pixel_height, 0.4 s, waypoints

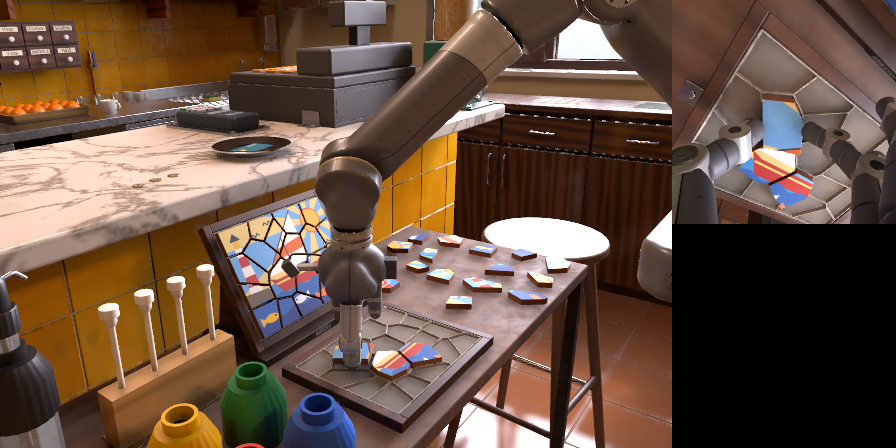R 15 471 787, 0 100 9, 9 -9 99, 36, tips 0 -32 176, 30 96 176, 0 28 177, -30 101 175. Base. Camera 517, -1 33 94, 100 3 0

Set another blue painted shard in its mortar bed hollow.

R353347039500500500485t500505499i500499500m500492498r500506497
